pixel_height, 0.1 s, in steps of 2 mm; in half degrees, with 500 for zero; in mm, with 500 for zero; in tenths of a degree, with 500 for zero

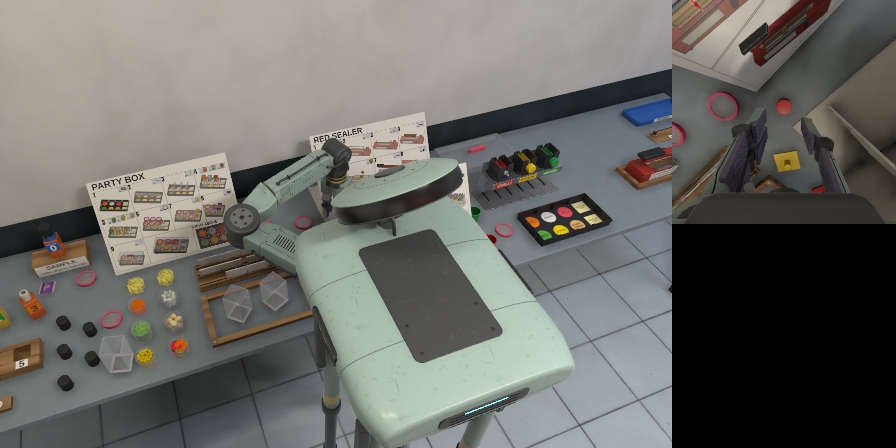R 4 1224 1225, 0 100 0, 91 0 -41, 44. Base. Camera 2107, 0 72 69, 100 0 0

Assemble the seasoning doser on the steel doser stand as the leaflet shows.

R335219423500500500500 B500500500
